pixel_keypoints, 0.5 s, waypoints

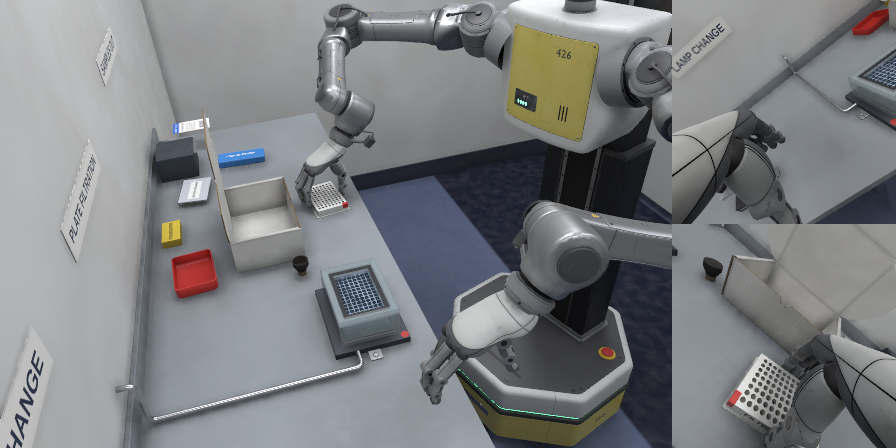R -27 -71 1391, 9 81 58, -93 28 -25, 75, tips 11 6 134, 25 97 136, 6 97 135, -11 97 131. L 192 212 772, 9 81 58, 97 -20 15, 104, tips 9 11 133, 25 -111 135, 6 -113 135, -11 -114 131. Base. Camera 769, -9 -81 -58

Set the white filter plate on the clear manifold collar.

R483361444503421445473433448t501521499i499487500m500492499r500496500 L637628500t500500500i500499500m500500500r500500500 B500500500
